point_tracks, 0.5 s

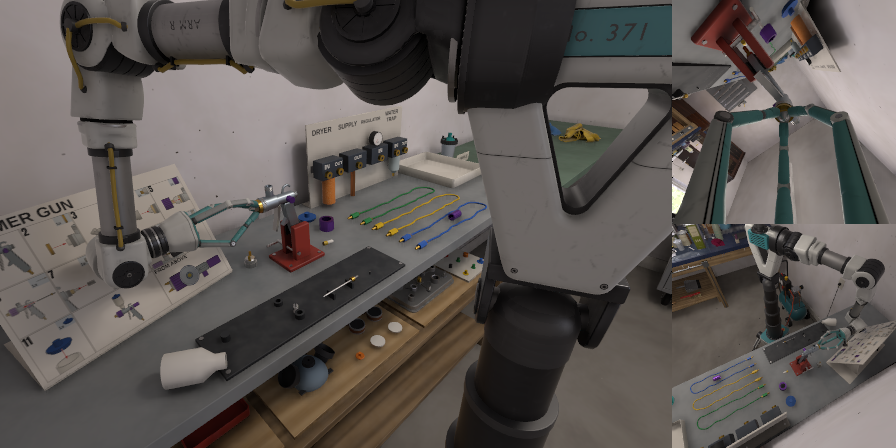R -193 -36 825, 73 -32 60, -27 -95 -18, 14, tips 0 -13 199, 12 6 199, -12 6 199. Base. Camera 530, -2 -89 -46
0: (201.9, 224.5, 0.753)
1: (253.6, 214.5, 0.828)
2: (249.1, 200.6, 0.822)
3: (0.000, -0.013, 0.199)
4: (0.012, 0.006, 0.199)
5: (-0.012, 0.006, 0.199)
base: (0.000, 0.000, 0.000)

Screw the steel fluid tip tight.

0: (202.2, 224.8, 0.753)
1: (255.4, 214.8, 0.823)
2: (247.8, 200.6, 0.828)
3: (0.000, -0.016, 0.199)
4: (0.014, 0.007, 0.199)
5: (-0.014, 0.008, 0.199)
